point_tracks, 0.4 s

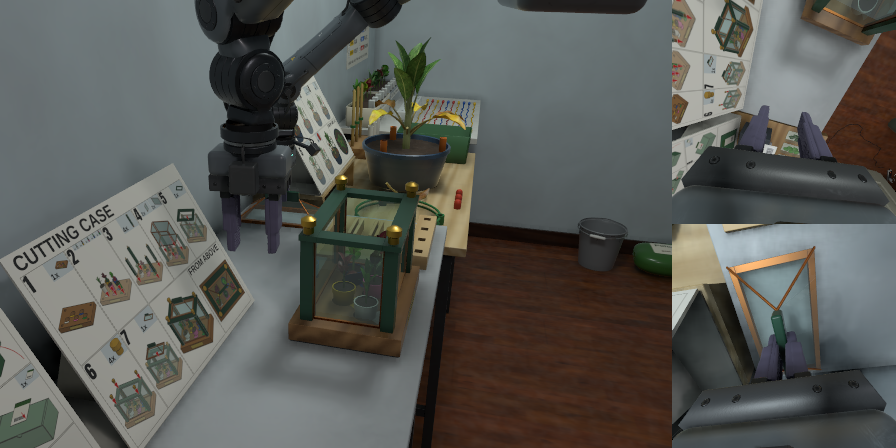R -138 -74 1522, -2 92 38, -19 37 -91, 12. L -107 21 771, -2 92 38, 99 6 -9, 42. Base. Camera 571, 3 -92 -38
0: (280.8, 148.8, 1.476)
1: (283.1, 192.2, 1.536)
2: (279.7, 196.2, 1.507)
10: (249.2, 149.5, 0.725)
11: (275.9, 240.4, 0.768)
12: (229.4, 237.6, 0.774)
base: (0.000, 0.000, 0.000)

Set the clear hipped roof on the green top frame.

0: (280.7, 142.6, 1.470)
1: (282.4, 187.0, 1.525)
2: (280.3, 189.5, 1.507)
